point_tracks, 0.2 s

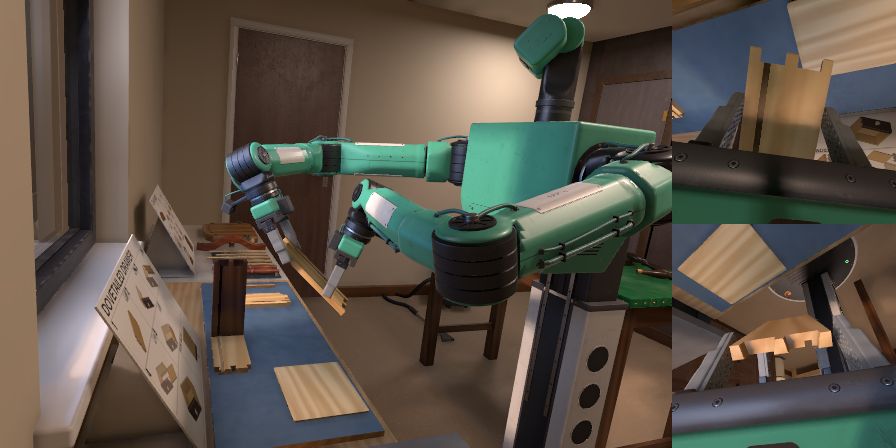R -99 59 934, 41 90 12, 11 -18 98, 92. L -10 133 936, -43 88 21, -12 17 -98, 75. Base. Camera 506, 9 -98 -19
0: (265.6, 200.0, 0.919)
1: (283.6, 257.1, 0.879)
2: (294.5, 244.4, 0.989)
10: (354.5, 236.0, 0.911)
11: (327.3, 291.3, 0.890)
12: (333.0, 277.6, 0.983)
base: (0.000, 0.000, 0.000)

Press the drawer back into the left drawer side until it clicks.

0: (265.9, 200.7, 0.919)
1: (284.0, 257.7, 0.878)
2: (294.9, 245.1, 0.988)
10: (354.5, 236.0, 0.911)
11: (327.6, 290.5, 0.894)
12: (332.7, 278.2, 0.978)
